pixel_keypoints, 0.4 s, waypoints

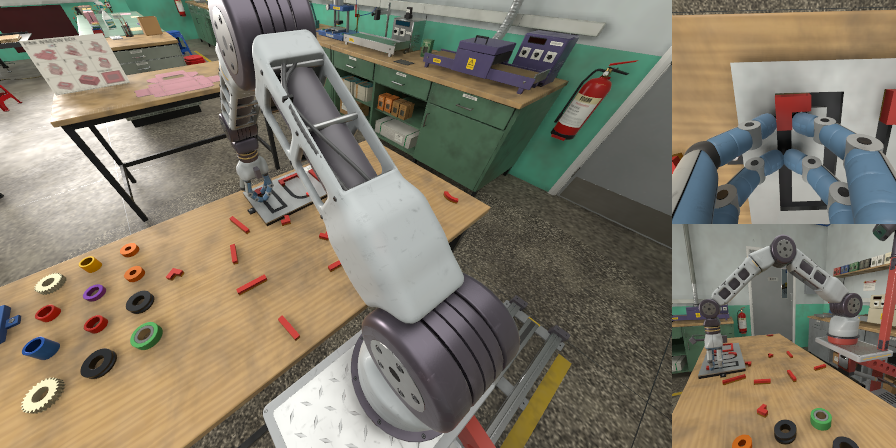R -263 -102 832, 0 66 75, 80 -45 40, 12, tips 18 -13 146, 18 15 147, -18 6 147, -18 -8 146. Base. Head -36 47. Camera 574, 0 -68 -74

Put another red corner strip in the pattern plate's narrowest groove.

R415410493417458488431449498t500488500i500512500m500515499r500483500 B500500500 E501500
